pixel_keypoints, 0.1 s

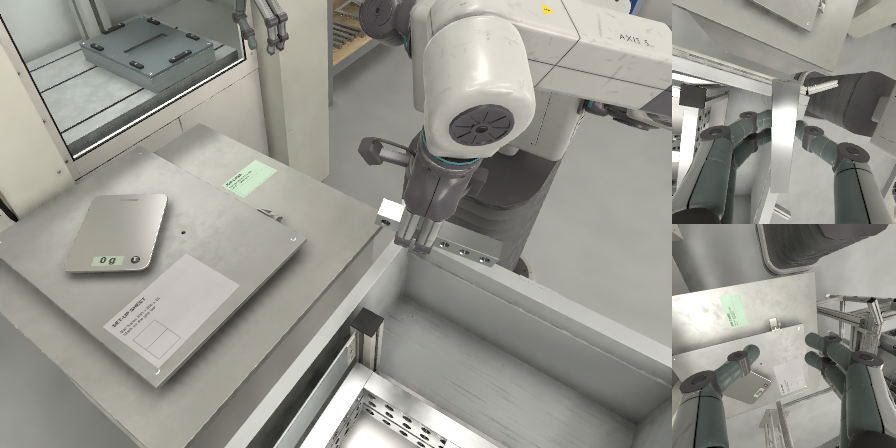R -135 -340 897, 17 79 58, 72 31 -63, 50, tips 0 -36 145, 12 31 147, -12 31 147. L 100 -4 576, -3 42 91, 36 -84 40, 17, tips 0 17 144, 12 -17 146, -12 -18 146. Camera 1529, 0 -68 -73

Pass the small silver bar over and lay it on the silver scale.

R408129485417226482438226482t500503500i500499500m500499500 L576393550556447541552471555t500477489i500519492m500520492
